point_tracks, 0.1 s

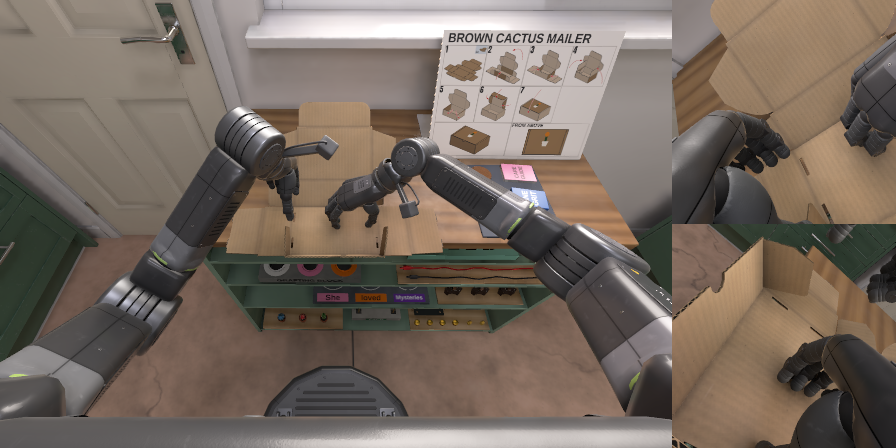R 40 -2 715, 0 56 83, -100 -1 0, 57, tips 16 12 124, 22 83 125, 4 84 125, -12 85 122, -27 84 111. L -91 -46 625, 5 71 70, 1 70 -71, 60, tips 15 -9 125, 21 -84 125, 4 -84 125, -13 -85 122, -28 -87 109. Base. Head 0 55. Camera 1400, 0 -56 -83
0: (355.1, 188.4, 0.616)
1: (368.5, 222.1, 0.715)
2: (335.5, 221.8, 0.715)
3: (0.016, 0.012, 0.124)
4: (0.022, 0.083, 0.125)
5: (0.004, 0.084, 0.125)
6: (-0.012, 0.085, 0.122)
7: (-0.027, 0.084, 0.111)
10: (280.0, 148.2, 0.541)
11: (288.4, 213.8, 0.596)
12: (292.0, 188.1, 0.654)
13: (0.015, -0.009, 0.125)
14: (0.021, -0.084, 0.125)
15: (0.004, -0.084, 0.125)
16: (-0.013, -0.085, 0.122)
17: (-0.028, -0.087, 0.109)
base: (0.000, 0.000, 0.000)
head: (-0.001, 0.960)

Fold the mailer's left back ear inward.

0: (355.5, 192.6, 0.625)
1: (369.5, 225.4, 0.724)
2: (336.3, 225.3, 0.725)
3: (0.016, 0.010, 0.124)
4: (0.021, 0.084, 0.125)
7: (-0.028, 0.087, 0.110)
10: (251.6, 131.6, 0.567)
11: (262.9, 198.5, 0.604)
12: (269.3, 179.6, 0.669)
14: (0.021, -0.083, 0.126)
15: (0.004, -0.083, 0.125)
17: (-0.027, -0.087, 0.109)
